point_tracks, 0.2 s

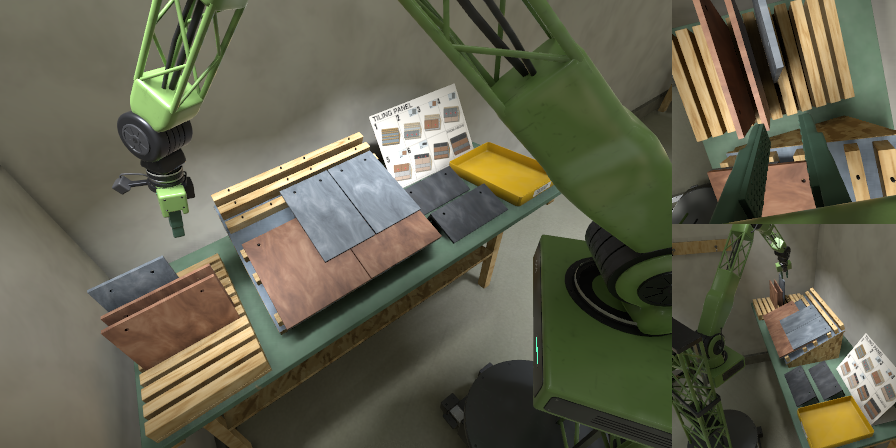R -358 15 721, -17 75 64, -51 -63 59, 28. Camera 712, -15 -74 -65
0: (167.5, 186.0, 0.644)
1: (178.9, 236.6, 0.707)
2: (174.3, 223.0, 0.736)

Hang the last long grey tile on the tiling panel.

0: (147.5, 198.0, 0.611)
1: (158.0, 248.2, 0.678)
2: (153.6, 232.4, 0.704)
